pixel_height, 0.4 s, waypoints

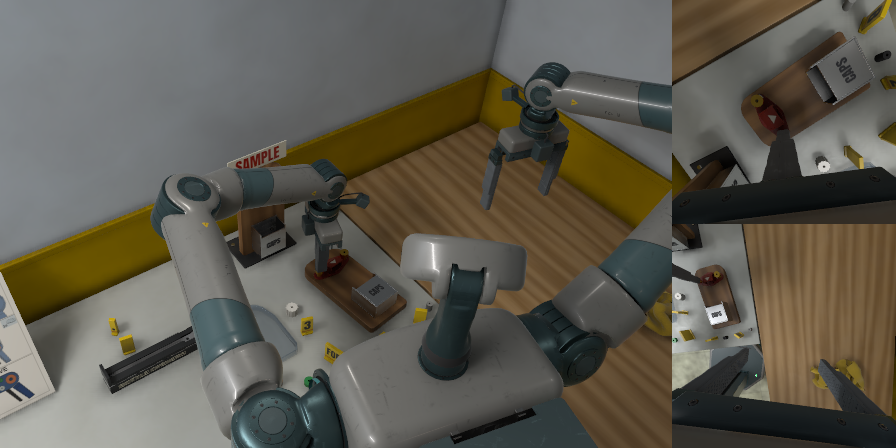R 414 928 1069, 0 100 0, 93 0 37, 128. L 24 1184 1090, 0 100 0, 31 0 -95, 0. Base. Camera 1239, 3 69 72, 100 -5 0

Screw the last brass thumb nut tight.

R514194310500500500500 L319266048499616500500 B500500500
